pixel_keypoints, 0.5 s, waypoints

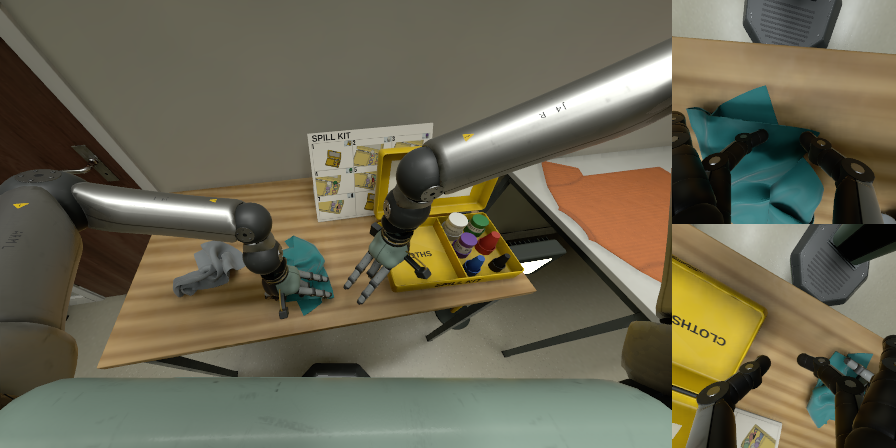R 118 113 568, -1 61 79, -75 52 -41, 29, tips 0 -24 145, 23 103 129, 0 23 146, -23 101 130. L -125 203 635, 9 60 79, -98 19 -3, 35, tips 0 27 145, 23 -103 129, 0 -26 146, -23 -102 130. Base. Head 0 52. Camera 647, 0 -61 -79

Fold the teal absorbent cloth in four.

R555526499552555502538575496t500500500i500500500m500501501r500502499 L443580503444610501466603503t500508502i500500500m500500500r500499500 B500500500
